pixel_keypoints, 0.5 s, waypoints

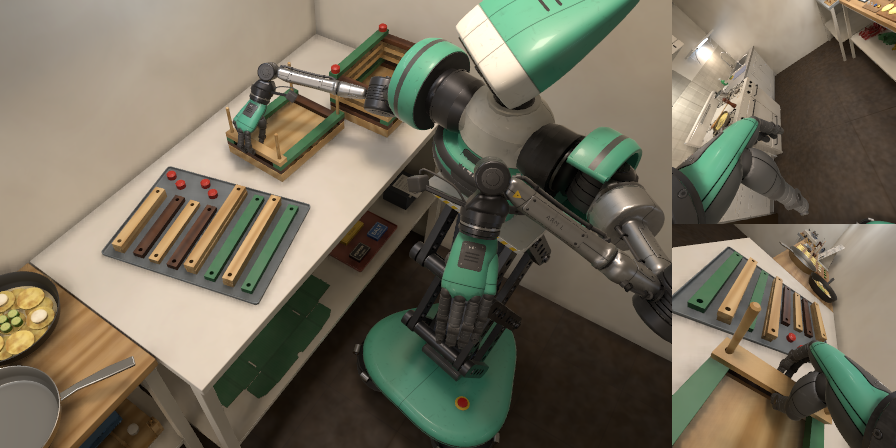R -237 -230 1704, 2 63 77, -63 61 -48, 26, tips 15 25 124, 24 66 126, 6 67 125, -10 43 56, -20 37 57. L 182 129 914, 4 64 77, 31 -74 60, 96, tips 15 12 123, 21 -106 124, 4 -106 125, -13 -107 122, -28 -104 102. Base. Camera 1244, -3 -63 -77

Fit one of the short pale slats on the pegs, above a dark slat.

R414335500426375502413390499t500497500i500503500m500503500r500499500l501500500 L623554500 B500500500
